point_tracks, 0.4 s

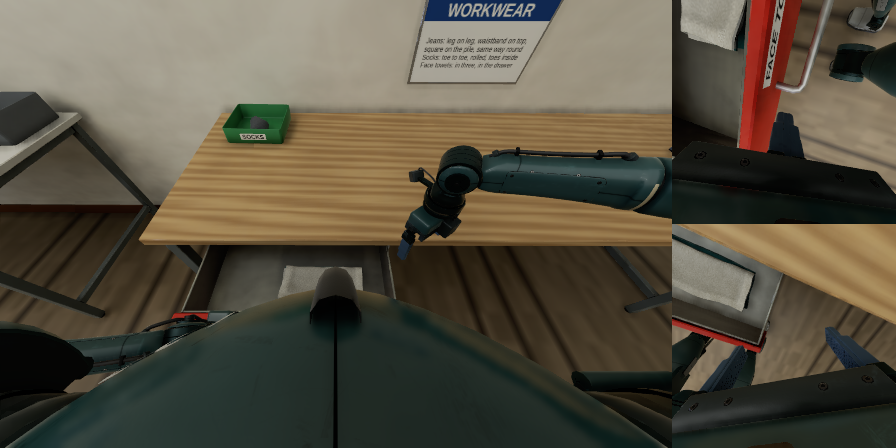R 200 41 527, 0 61 79, 82 -45 35, 110. L -240 279 551, 1 41 91, 0 91 -41, 0. Base. Head 0 52. Camera 1384, 0 -62 -79
0: (438.3, 206.2, 0.432)
1: (400.0, 254.2, 0.504)
2: (438.1, 227.7, 0.549)
10: (212.4, 339.6, 0.441)
11: (236.4, 340.9, 0.546)
12: (237.9, 331.8, 0.555)
base: (0.000, 0.000, 0.000)
head: (-0.001, 0.908)

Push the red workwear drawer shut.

0: (438.3, 206.2, 0.432)
1: (399.9, 254.2, 0.505)
2: (438.1, 227.8, 0.549)
10: (213.4, 337.8, 0.443)
11: (237.3, 338.4, 0.550)
12: (238.7, 329.4, 0.558)
